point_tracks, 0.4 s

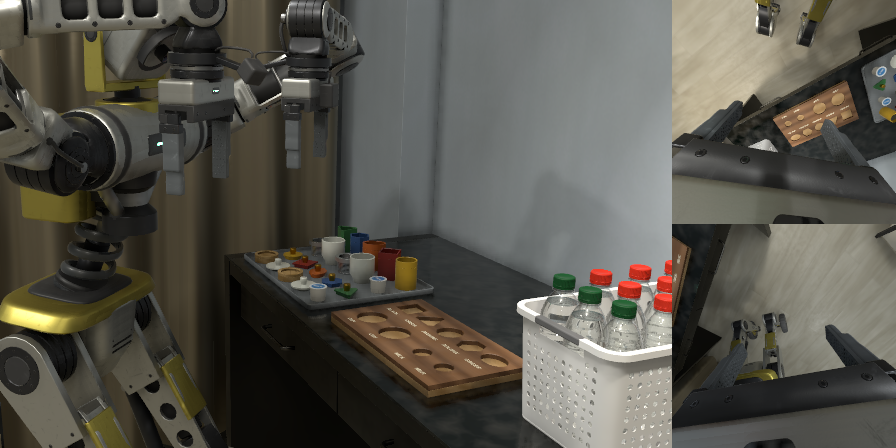R -170 -59 1002, -2 97 24, -31 22 -92, 110. L -45 -109 1272, -2 97 24, 31 -22 93, 110. Base. Camera 576, 2 -97 -24
0: (196.5, 77.6, 0.973)
1: (221.3, 167.1, 1.062)
2: (172.4, 184.6, 0.942)
10: (307.5, 77.0, 1.243)
11: (319.8, 148.5, 1.332)
12: (291.7, 160.1, 1.211)
base: (0.000, 0.000, 0.000)

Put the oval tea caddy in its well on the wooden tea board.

0: (195.4, 76.9, 0.974)
1: (220.5, 166.4, 1.063)
2: (171.4, 183.7, 0.943)
10: (307.1, 76.8, 1.244)
11: (319.5, 148.2, 1.333)
12: (291.3, 159.8, 1.212)
base: (0.070, 0.005, 0.148)
